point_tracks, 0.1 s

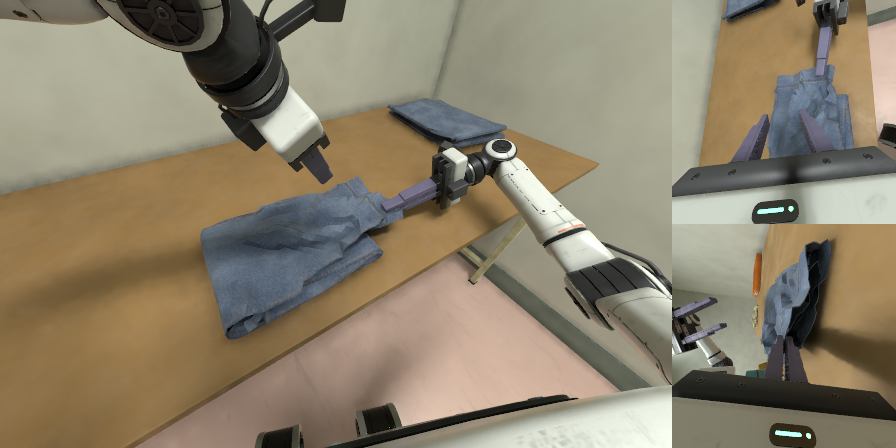R 115 -34 492, -90 43 1, 29 59 75, 5. L -39 -102 364, 20 13 97, 61 76 -23, 56. Base. Head -10 46. Camera 1187, 0 -69 -72
0: (437.2, 183.8, 0.491)
1: (386.9, 203.7, 0.482)
2: (388.2, 210.9, 0.501)
10: (278.3, 116.5, 0.248)
11: (325.2, 176.7, 0.356)
12: (297.8, 144.2, 0.373)
base: (0.000, 0.000, 0.000)
head: (-0.174, 0.803)

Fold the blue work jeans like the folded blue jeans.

0: (426.1, 181.7, 0.496)
1: (377.3, 203.3, 0.487)
2: (378.6, 209.1, 0.502)
10: (262.5, 117.8, 0.246)
11: (313.3, 177.2, 0.355)
12: (284.9, 145.2, 0.371)
base: (0.000, 0.000, -0.033)
